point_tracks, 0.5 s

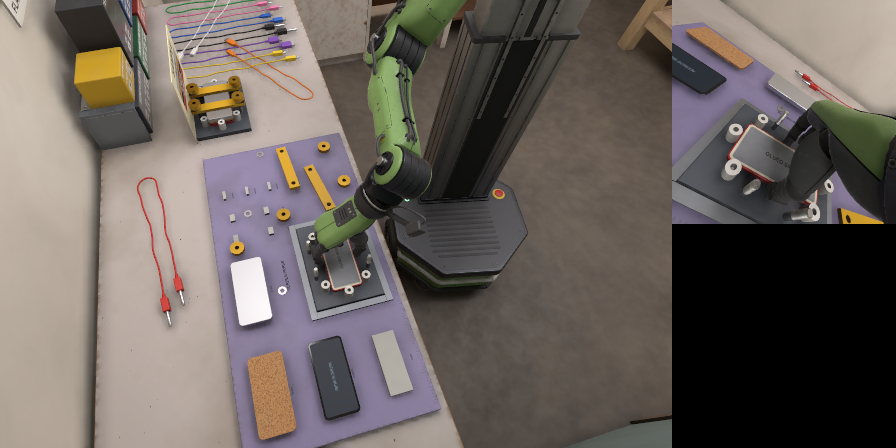R 5 61 767, 0 53 85, -97 22 -14, 36, tips 14 11 124, 15 81 125, 7 45 63, -10 43 56. Base. Camera 728, 1 -51 -86
0: (338.0, 221.0, 0.666)
1: (351.8, 251.9, 0.771)
2: (323.0, 258.7, 0.763)
3: (0.014, 0.011, 0.124)
4: (0.015, 0.081, 0.125)
5: (0.007, 0.045, 0.063)
6: (-0.010, 0.043, 0.056)
base: (0.000, 0.000, 0.000)

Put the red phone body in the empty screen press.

0: (337.9, 221.1, 0.666)
1: (352.6, 251.7, 0.772)
2: (322.0, 259.0, 0.763)
3: (0.015, 0.008, 0.124)
4: (0.015, 0.083, 0.125)
